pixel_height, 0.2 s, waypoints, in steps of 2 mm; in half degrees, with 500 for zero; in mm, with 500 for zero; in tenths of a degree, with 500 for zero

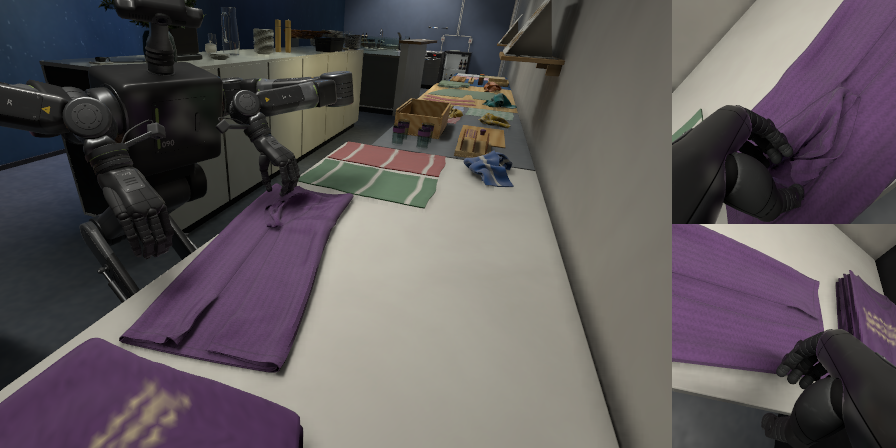R -319 367 594, -5 100 5, 80 7 -59, 41, tips 15 18 124, 21 75 125, 4 75 125, -12 76 121, -27 77 109. L -138 391 925, 1 100 0, -88 1 48, 31, tips 15 -24 124, 21 -70 125, 4 -70 125, -13 -70 122, -28 -72 109. Base. Camera 1249, 3 47 88, 100 -5 0

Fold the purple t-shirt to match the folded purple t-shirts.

R151240441t500500500i500500500m500500500r499500501l500500500 L275190426499500499499t500500500i500500500m500500500r500500500l500500500
